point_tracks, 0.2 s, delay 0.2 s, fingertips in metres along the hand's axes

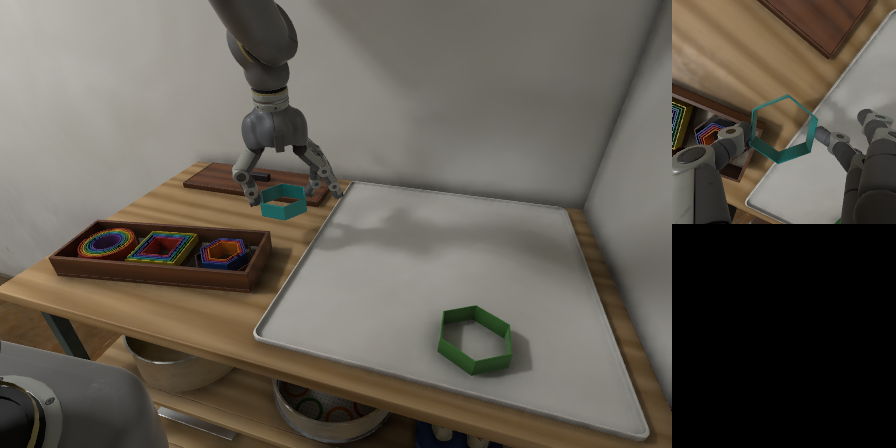R -104 -64 741, 2 77 64, 97 -17 18, 84, tips 0 -56 176, 30 102 172, 0 51 178, -30 102 172. Base. Camera 458, -2 -85 -53
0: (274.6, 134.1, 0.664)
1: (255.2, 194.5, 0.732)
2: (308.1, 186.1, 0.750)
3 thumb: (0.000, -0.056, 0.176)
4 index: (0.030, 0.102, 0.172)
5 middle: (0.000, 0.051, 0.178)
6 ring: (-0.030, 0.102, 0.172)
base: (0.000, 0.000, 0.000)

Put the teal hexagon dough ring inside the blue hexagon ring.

0: (224.3, 151.0, 0.616)
1: (210.8, 216.1, 0.676)
2: (259.6, 203.8, 0.707)
3 thumb: (0.000, -0.052, 0.176)
5 middle: (0.000, 0.045, 0.177)
